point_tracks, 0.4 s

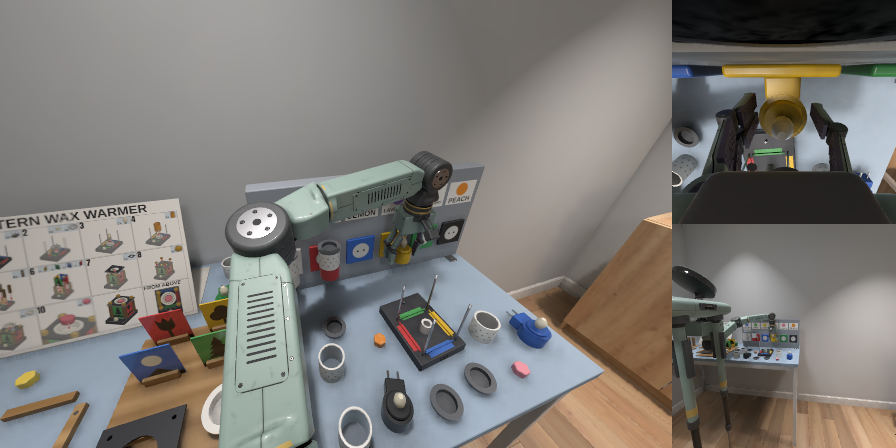R 186 80 629, -5 79 62, 96 -14 26, 68. Base. Camera 499, 0 -86 -51
0: (412.3, 217.4, 0.555)
1: (387.0, 254.4, 0.618)
2: (414.7, 248.9, 0.641)
base: (0.000, 0.000, 0.000)

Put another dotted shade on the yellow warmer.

0: (416.0, 216.7, 0.531)
1: (389.3, 255.4, 0.593)
2: (418.0, 249.7, 0.616)
